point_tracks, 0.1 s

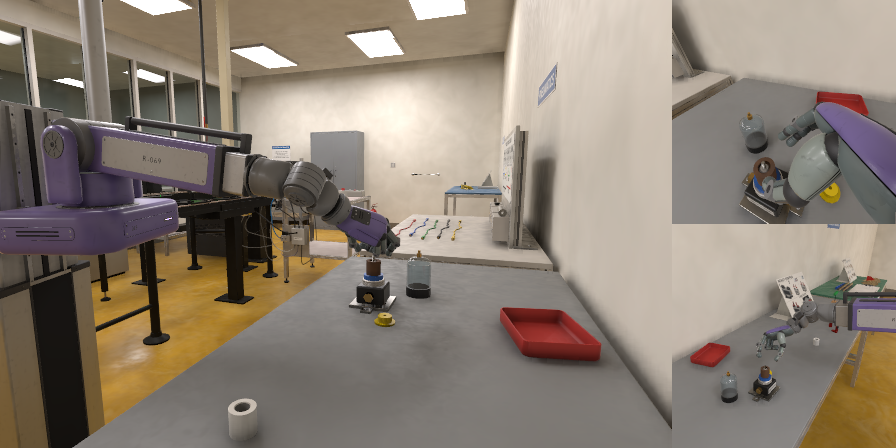R 82 51 854, 14 66 74, 98 3 -21, 52, tips 15 14 122, 23 81 123, 6 81 123, -9 31 78, -18 32 70. Base. Camera 312, -1 -99 -14
0: (368.0, 208.7, 0.765)
1: (356.0, 245.8, 0.861)
2: (389.0, 247.1, 0.846)
3: (0.015, 0.014, 0.122)
4: (0.023, 0.081, 0.123)
5: (0.006, 0.081, 0.123)
6: (-0.009, 0.031, 0.078)
7: (-0.018, 0.032, 0.070)
base: (0.000, 0.000, 0.000)

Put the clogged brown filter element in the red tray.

0: (363.2, 213.5, 0.772)
1: (354.8, 247.0, 0.874)
2: (387.1, 248.7, 0.854)
7: (-0.018, 0.033, 0.071)
